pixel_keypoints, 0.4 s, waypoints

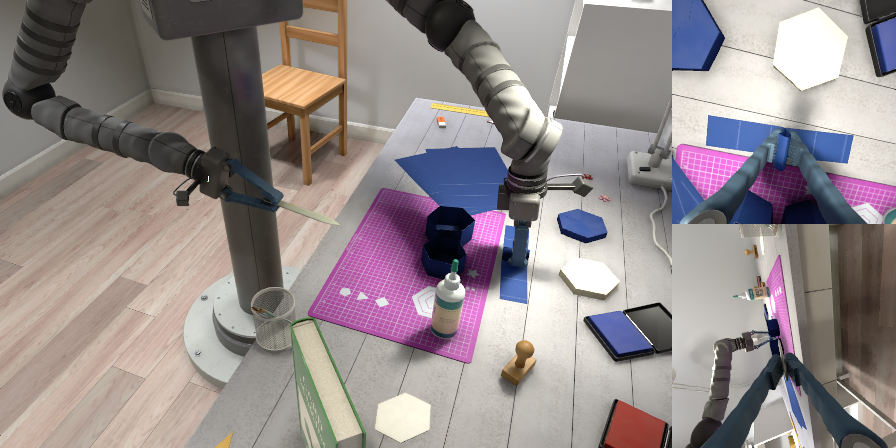R -125 -47 1043, 90 42 -13, -23 71 66, 4. L 348 63 979, 12 81 57, -31 58 -75, 4. Camera 667, -1 -79 -61

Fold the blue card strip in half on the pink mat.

R387429500439460502437469498 L685468497680553496680538500
